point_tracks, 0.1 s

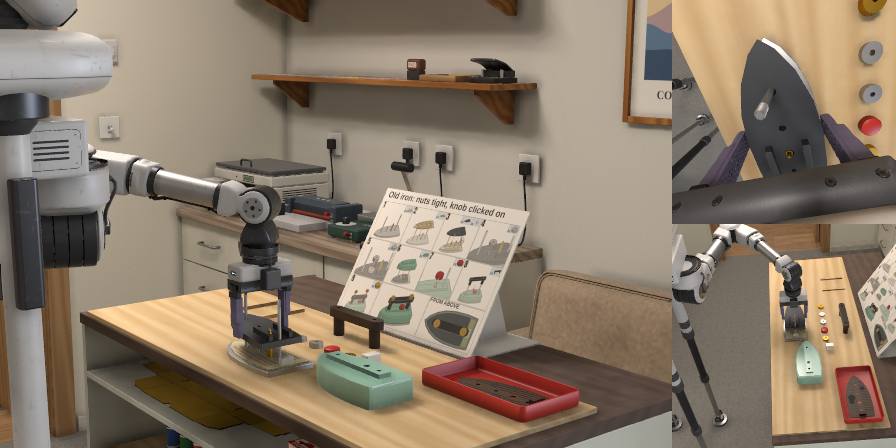R -136 187 1890, 0 99 17, 80 -10 59, 86. Base. Camera 580, 0 -99 -17
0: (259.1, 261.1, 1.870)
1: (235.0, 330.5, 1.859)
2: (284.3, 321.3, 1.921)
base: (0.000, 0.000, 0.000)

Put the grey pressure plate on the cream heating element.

0: (258.6, 267.8, 1.872)
1: (236.6, 336.9, 1.863)
2: (281.9, 328.1, 1.920)
